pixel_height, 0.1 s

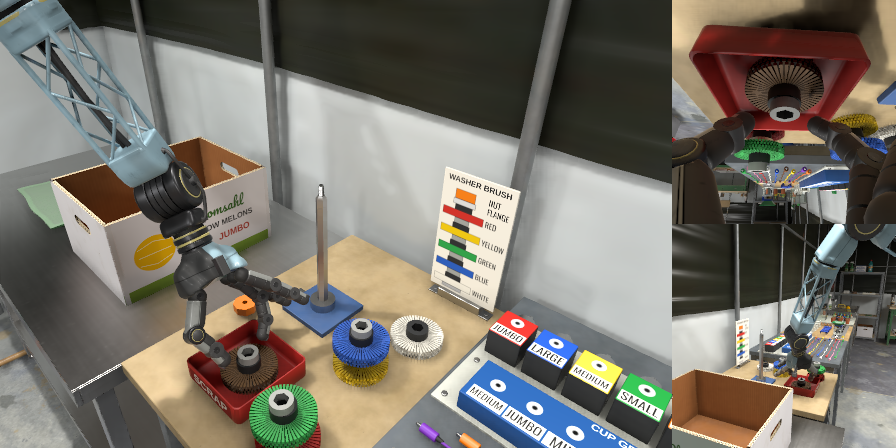R -156 590 597, 42 83 -37, 69 -3 72, 58, tips 0 -45 176, 30 124 158, 0 37 178, -30 124 158. Camera 664, 0 51 86, 100 0 0

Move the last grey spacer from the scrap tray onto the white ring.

R242332093513501513496t500503499i500501499m500499500r500501499
